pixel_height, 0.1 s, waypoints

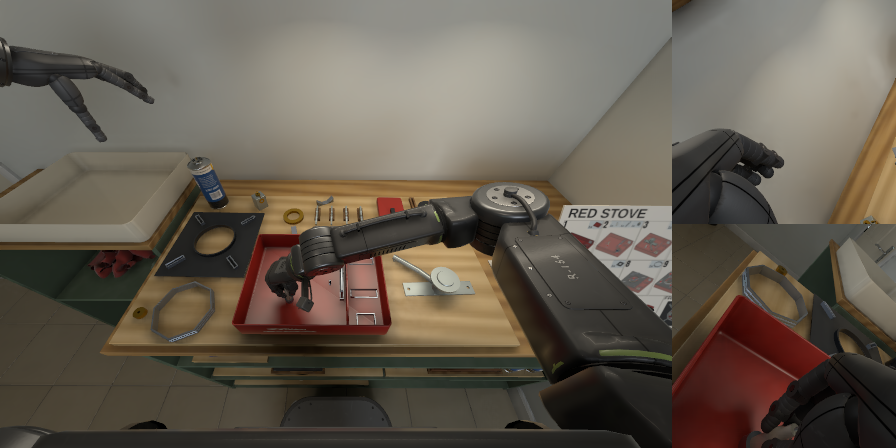R -114 492 231, 4 100 -1, -96 4 26, 3, tips 12 29 105, 21 43 105, 5 46 105, -9 36 47, -18 35 43. L -359 160 390, 16 95 26, -50 31 -81, 81, tips 13 10 103, 18 -89 104, 3 -90 105, -11 -90 102, -24 -88 86. Base. Head 0 48. Camera 568, 0 74 67, 100 0 0

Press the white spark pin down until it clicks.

R287292069500500500497t505530485i495484492m499487493r500500501l500500500 L123115408 B500500500 E496500
